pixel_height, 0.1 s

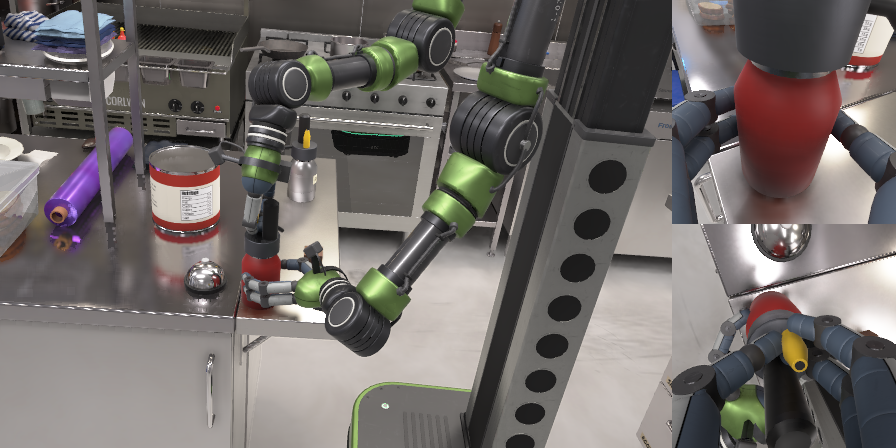R -92 502 900, -9 98 16, 13 -14 98, 0, tips 0 -8 143, 12 11 146, -12 4 144. L -73 596 895, -85 17 49, 50 0 87, 57, tips 0 38 145, 12 -36 146, -12 -36 146. Base. Camera 652, 4 48 88, 100 -9 0

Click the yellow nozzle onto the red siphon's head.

R255230135501500499500t500508497i500490496m500497499 L262274056500500500485t500474494i500521496m500521496 B500500500
